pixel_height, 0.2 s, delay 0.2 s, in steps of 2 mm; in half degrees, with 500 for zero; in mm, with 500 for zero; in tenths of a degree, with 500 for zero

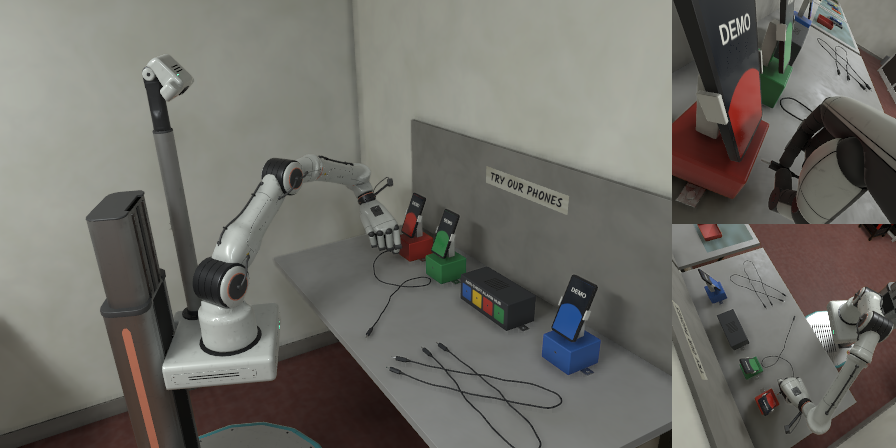R 134 863 1781, 14 99 5, 35 0 -94, 0, tips 24 53 154, 26 77 156, 10 64 89, -14 61 80, -31 59 72. Base. Camera 1697, -3 38 92, 100 7 0

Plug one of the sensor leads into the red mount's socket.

R392251417500500500500t502519490i504481488m500499501r500500500l501500500 B500500500
